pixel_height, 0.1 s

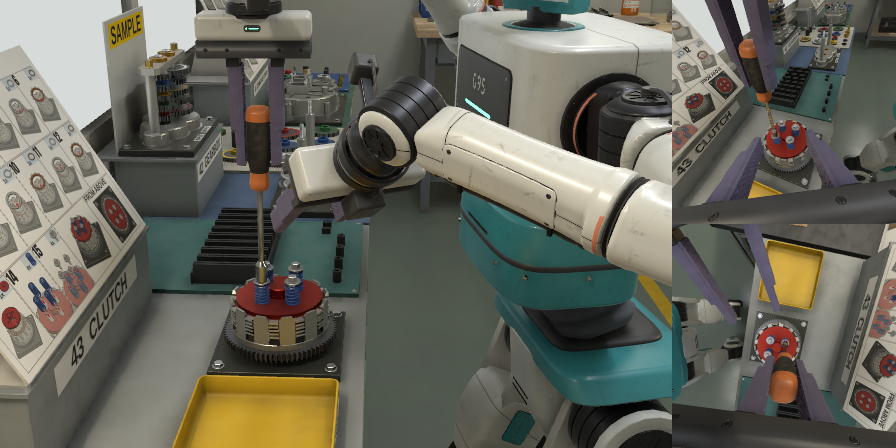R -93 276 919, 0 100 1, -100 0 1, 29. L -29 325 845, -34 60 72, 91 0 42, 65. Base. Camera 549, 0 37 93, 100 0 0

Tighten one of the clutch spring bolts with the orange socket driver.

R258153273500502500511 L310213223
